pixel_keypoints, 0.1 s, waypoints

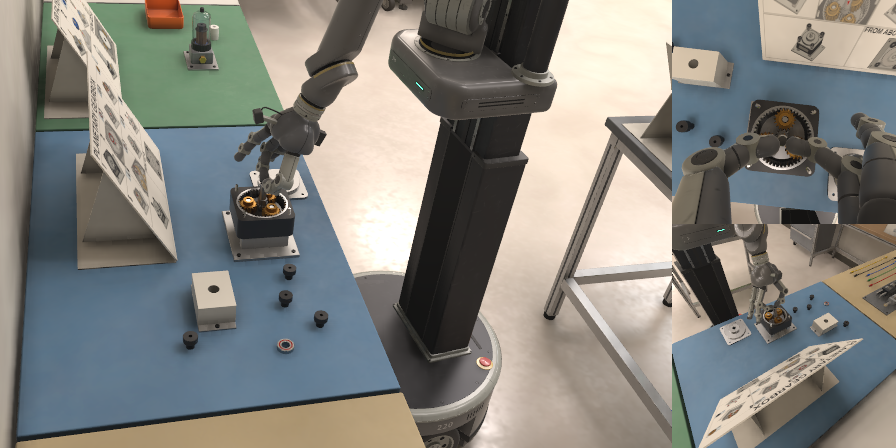R -148 -85 1610, -50 76 41, -32 -60 73, 7, tips 0 -17 158, 30 96 176, 0 12 160, -30 107 171. Base. Camera 1044, 12 -79 -59

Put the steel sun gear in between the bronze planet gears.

R456367500430444499426431501t500498500i500500500m500501500r500502499 B500500500
